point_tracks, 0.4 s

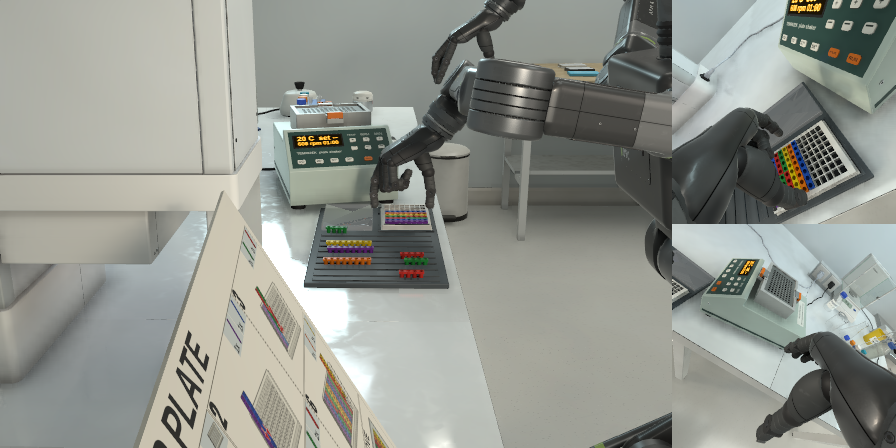R 268 -300 1618, 1 95 31, -100 0 5, 96, tips 15 -12 123, 21 106 124, 4 106 125, -13 107 122, -28 104 102. L 114 -40 1359, 1 95 31, 100 0 -5, 54, tips 14 0 125, 15 -94 125, 6 -43 74, -10 -40 66, -21 -39 59. Base. Camera 1280, -1 -95 -31
0: (468.2, 16.3, 1.581)
1: (494.5, 76.5, 1.616)
2: (437.5, 76.9, 1.621)
3: (0.015, -0.012, 0.123)
4: (0.021, 0.106, 0.124)
5: (0.004, 0.106, 0.125)
6: (-0.013, 0.107, 0.122)
7: (-0.028, 0.104, 0.102)
10: (402.0, 131.0, 1.321)
11: (422.7, 199.9, 1.357)
12: (379.6, 199.7, 1.361)
13: (0.014, 0.000, 0.125)
14: (0.015, -0.094, 0.125)
15: (0.006, -0.043, 0.074)
16: (-0.010, -0.040, 0.066)
17: (-0.021, -0.039, 0.059)
base: (0.000, 0.000, 0.000)

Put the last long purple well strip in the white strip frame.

0: (468.2, 16.2, 1.580)
1: (494.5, 76.4, 1.615)
2: (437.5, 76.8, 1.620)
10: (377.6, 140.1, 1.249)
11: (400.1, 212.5, 1.284)
12: (354.5, 212.3, 1.288)
13: (0.015, 0.000, 0.125)
14: (0.015, -0.095, 0.125)
